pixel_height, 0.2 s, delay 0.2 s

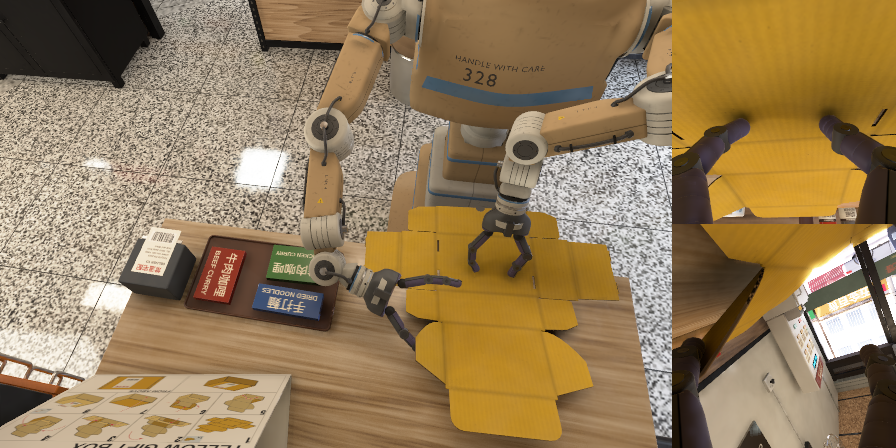R 133 796 249, 90 19 -40, 44 -47 76, 126, tips 0 -75 146, 0 74 147. L 278 863 376, -10 86 -50, 98 1 -19, 58, tips 0 38 146, 0 -37 147. Base. Camera 882, -7 86 50, 100 8 0

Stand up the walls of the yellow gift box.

R437315087499500499500t500501500i500500500 L492269008501500498511t500502501i500491501 B500500500
